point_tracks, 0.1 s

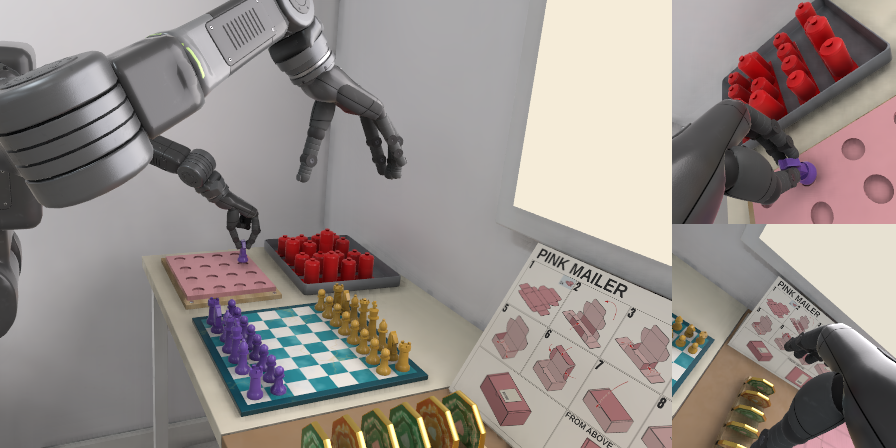R 13 -70 784, -3 95 30, 91 -10 41, 96, tips 15 -12 123, 21 106 124, 4 106 125, -13 107 122, -28 104 102. L -232 48 1497, -3 95 30, -90 10 -42, 6, tips 15 -36 125, 24 -57 125, 7 -58 126, -10 -40 60, -21 -39 54. Base. Camera 565, 7 -96 -28
0: (348.3, 74.8, 0.747)
1: (303.7, 172.1, 0.760)
2: (383.7, 166.4, 0.807)
3: (0.015, -0.012, 0.123)
4: (0.021, 0.106, 0.124)
5: (0.004, 0.106, 0.125)
6: (-0.013, 0.107, 0.122)
7: (-0.028, 0.104, 0.102)
10: (241.4, 195.8, 1.460)
11: (237.1, 242.9, 1.491)
12: (247.2, 241.6, 1.502)
13: (0.015, -0.036, 0.125)
14: (0.024, -0.057, 0.125)
15: (0.007, -0.058, 0.126)
16: (-0.010, -0.040, 0.060)
17: (-0.021, -0.039, 0.054)
base: (0.000, 0.000, 0.000)

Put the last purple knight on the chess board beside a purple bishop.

0: (348.2, 74.8, 0.747)
1: (303.6, 172.2, 0.760)
2: (383.7, 166.4, 0.807)
10: (242.2, 193.8, 1.427)
11: (239.1, 241.8, 1.459)
12: (247.0, 240.9, 1.468)
13: (0.017, -0.056, 0.117)
14: (0.022, -0.048, 0.122)
15: (0.006, -0.048, 0.121)
16: (-0.010, -0.040, 0.057)
17: (-0.021, -0.040, 0.053)
